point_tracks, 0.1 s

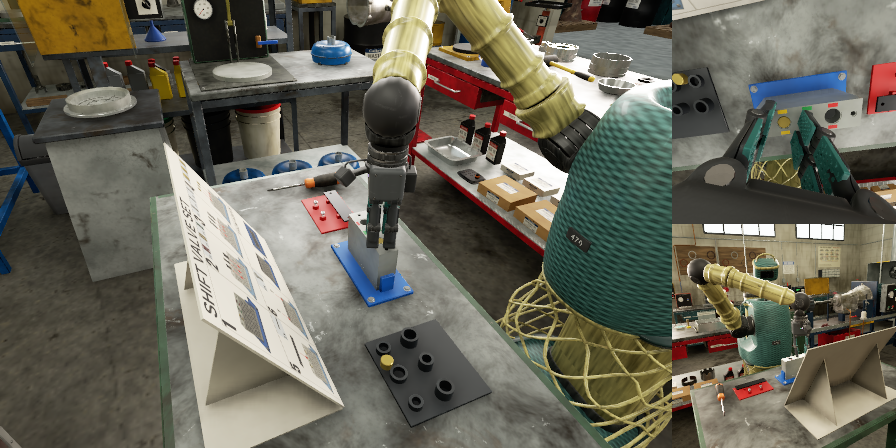R 81 14 722, -1 81 59, 4 -59 81, 32. Camera 554, 1 -81 -59
0: (384.9, 172.6, 0.652)
1: (380.3, 239.6, 0.702)
2: (379.0, 222.5, 0.743)

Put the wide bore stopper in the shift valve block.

0: (384.8, 170.5, 0.650)
1: (380.3, 237.8, 0.699)
2: (379.0, 220.7, 0.741)
